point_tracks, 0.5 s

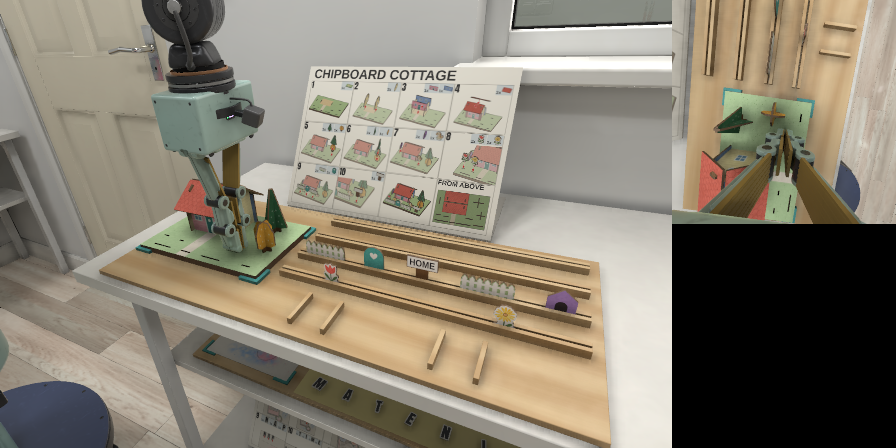R -170 21 682, 6 88 48, -45 45 -77, 2. Base. Camera 382, -6 -88 -47
0: (218.8, 167.5, 0.625)
1: (237.1, 232.4, 0.691)
2: (228.5, 238.7, 0.674)
base: (0.000, 0.000, 0.000)

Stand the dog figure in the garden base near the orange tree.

0: (216.9, 158.5, 0.618)
1: (237.7, 223.5, 0.688)
2: (224.7, 232.6, 0.663)
